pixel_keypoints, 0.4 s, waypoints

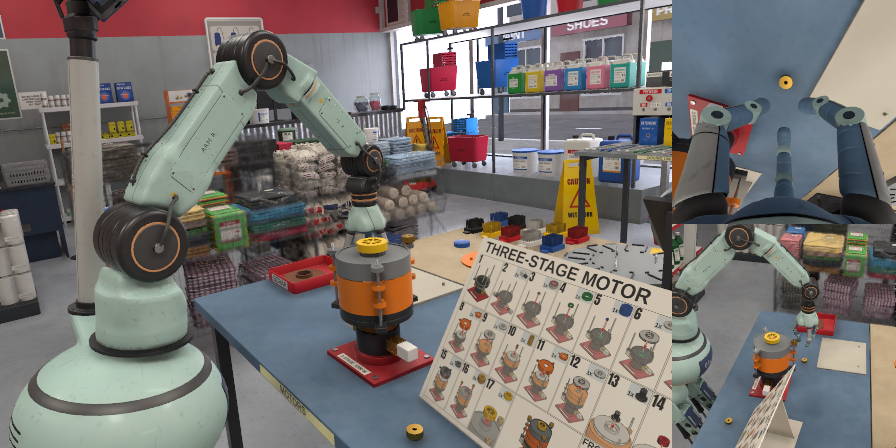R 77 100 1261, 8 97 23, 92 -16 36, 38, tips 0 -27 147, 24 14 146, -24 14 147. Base. Camera 1327, -8 -97 -24

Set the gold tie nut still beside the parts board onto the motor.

R529533516524610509540598524t500500500i500500500m500500500 B500500500
